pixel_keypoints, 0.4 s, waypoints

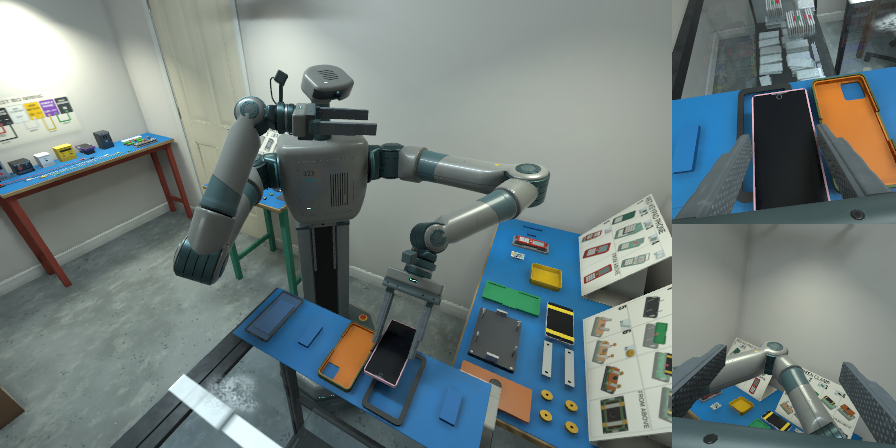R 71 -236 731, 100 2 6, 4 51 -86, 128. L 131 273 716, -34 94 -11, -86 -26 44, 73. Base. Camera 688, -2 -84 -55

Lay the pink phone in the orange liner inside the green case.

R477343500525335500533358499 L539598518508662520541685521 B500500500
